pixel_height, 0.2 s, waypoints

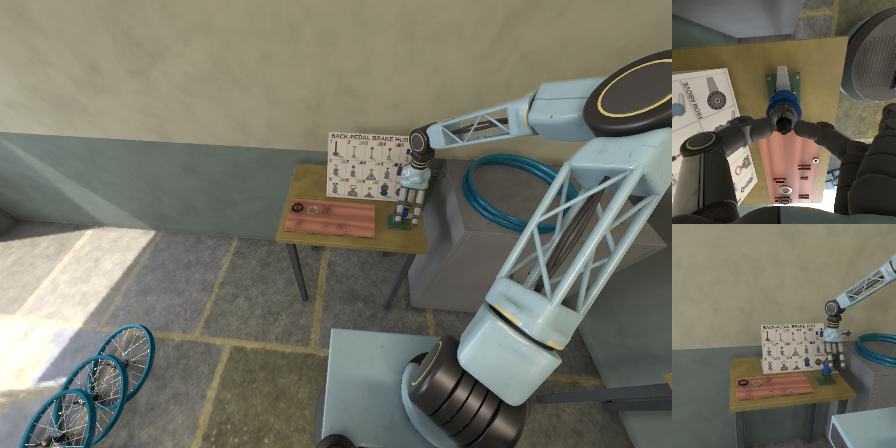R 283 727 678, 0 100 0, -21 0 -98, 24, tips 0 -25 158, 30 124 157, 0 22 160, -30 124 157. Camera 867, 0 79 61, 100 0 0

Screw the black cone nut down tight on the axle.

R406199139500500500491t500505500i500500500m500495500r500500500
